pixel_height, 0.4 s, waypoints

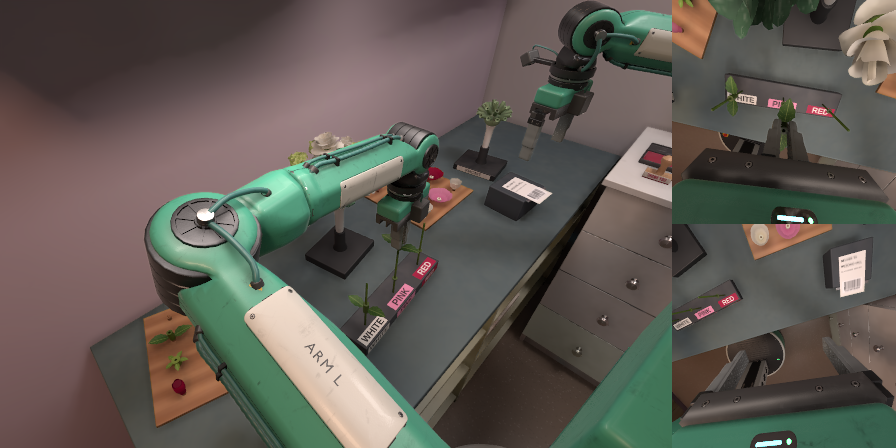R 409 352 640, 0 100 0, 81 0 59, 110. L 114 492 515, 1 100 0, 64 -1 77, 10. Base. Camera 687, -2 65 76, 100 3 0

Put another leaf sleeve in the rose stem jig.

R542143335500500500500 L397242186500499500497 B500500500
